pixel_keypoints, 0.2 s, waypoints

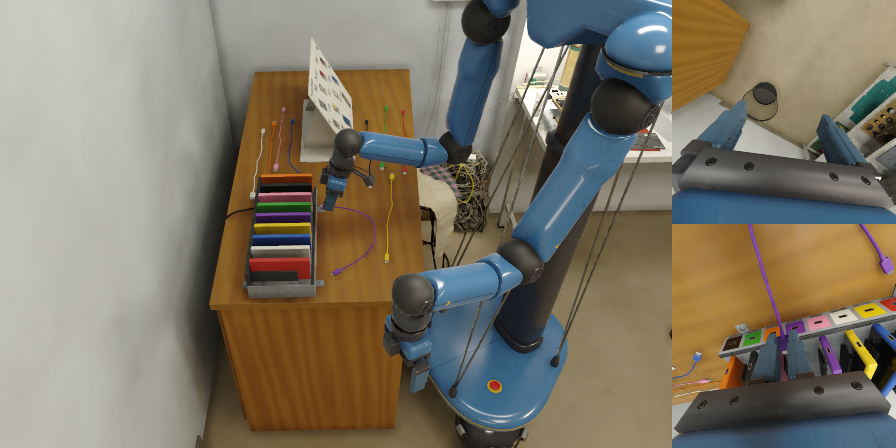R -20 -59 1618, -23 70 68, -8 68 -73, 15. L 139 288 1136, 1 73 68, 42 61 -67, 94. Base. Camera 1915, -1 -73 -68

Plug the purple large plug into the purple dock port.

R502423492492468487492474494 B500500500
